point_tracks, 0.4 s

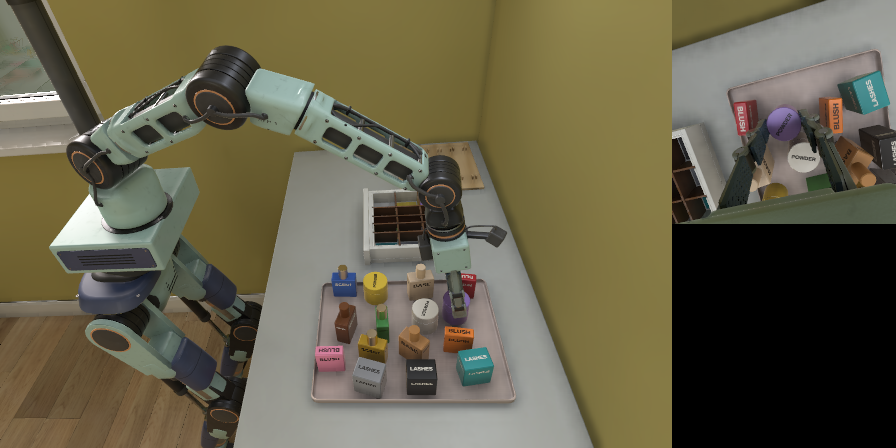R 236 142 871, 26 73 63, -4 66 -75, 50. Base. Camera 1589, -10 -75 -65
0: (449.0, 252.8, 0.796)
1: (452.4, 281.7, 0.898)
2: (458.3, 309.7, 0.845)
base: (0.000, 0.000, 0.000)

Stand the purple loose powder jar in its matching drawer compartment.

0: (447.2, 209.8, 0.782)
1: (451.1, 244.6, 0.882)
2: (456.8, 269.6, 0.831)
